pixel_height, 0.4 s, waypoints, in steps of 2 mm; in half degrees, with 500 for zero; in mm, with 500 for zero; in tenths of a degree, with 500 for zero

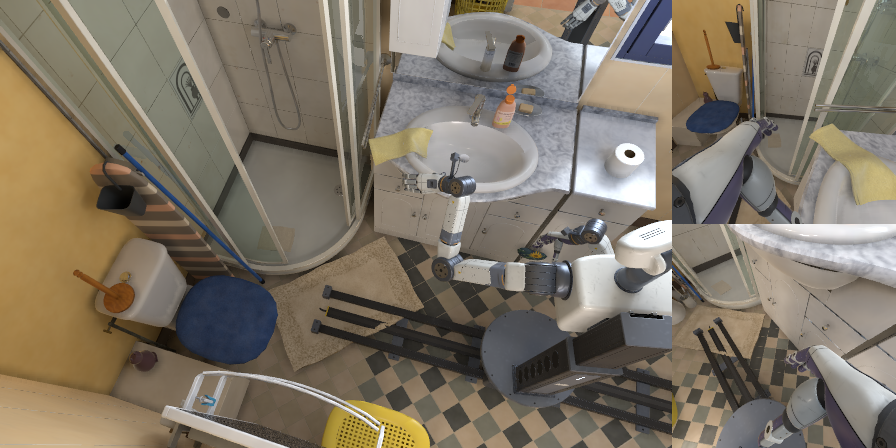R 703 1719 692, -36 79 -49, -27 42 87, 96, tips 15 -12 123, 21 106 124, 4 106 125, -13 107 122, -28 104 102. L 225 1502 950, -2 74 67, 100 0 3, 96, tips 15 29 113, 21 -123 113, 4 -124 114, -13 -124 111, -29 -120 90. Base. Camera 2524, -7 89 45, 100 8 0

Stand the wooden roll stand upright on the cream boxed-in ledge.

R544253403t500500500 L422174511500500500500t500500500m500501501r500499500l500500501 B521610560
